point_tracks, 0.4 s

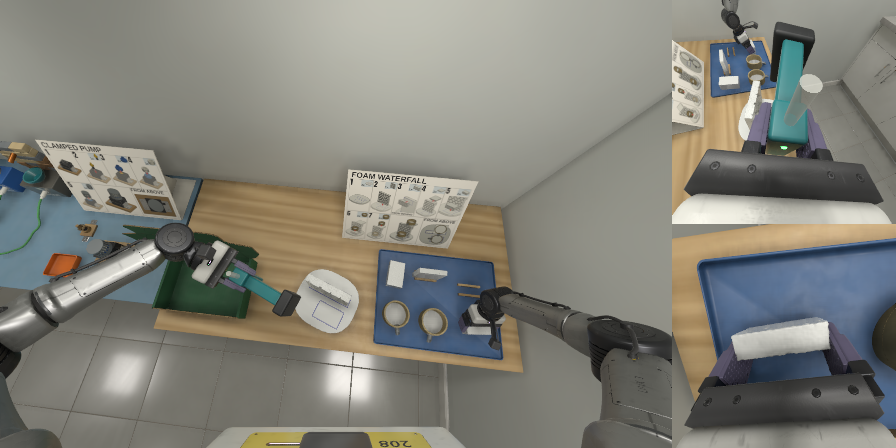R 487 353 887, 0 72 69, -100 -1 1, 86. L -214 132 607, 83 52 20, -47 84 -26, 32. Base. Head 0 69. Camera 982, 0 -36 -93
0: (489.9, 307.9, 0.804)
1: (490.6, 325.1, 0.886)
2: (460.0, 324.7, 0.887)
10: (197.7, 253.4, 0.583)
11: (238.8, 288.5, 0.600)
12: (251.0, 268.8, 0.613)
base: (0.000, 0.000, 0.000)
head: (-0.001, 1.201)

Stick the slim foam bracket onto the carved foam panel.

0: (491.5, 302.4, 0.754)
1: (490.3, 322.2, 0.836)
2: (458.8, 319.6, 0.838)
10: (197.6, 253.3, 0.584)
11: (242.5, 282.3, 0.604)
12: (247.3, 274.6, 0.609)
